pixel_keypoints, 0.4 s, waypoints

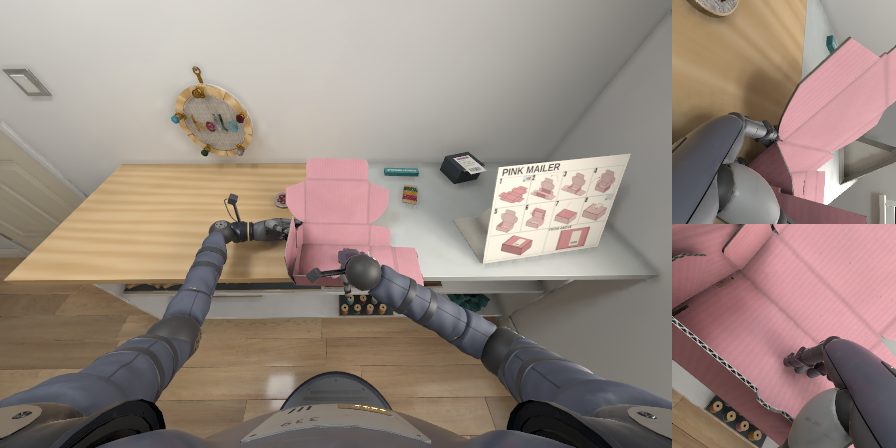R 27 155 669, -1 68 73, -11 -73 67, 96, tips 16 -9 123, 21 103 125, 4 105 125, -13 108 121, -28 105 102. L -123 13 711, 95 12 -28, -30 20 -93, 96, tips 16 12 123, 24 -106 124, 6 -106 125, -10 -40 66, -21 -39 59. Base. Head 0 50. Camera 632, 0 -64 -77

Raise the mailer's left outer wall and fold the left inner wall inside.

R510545516511605511506561504t500500500i500503498m500487503r500499500l500501500 L425515435454532441467512450t500499500i500501500r500500501l500500500 B500500500 E501500
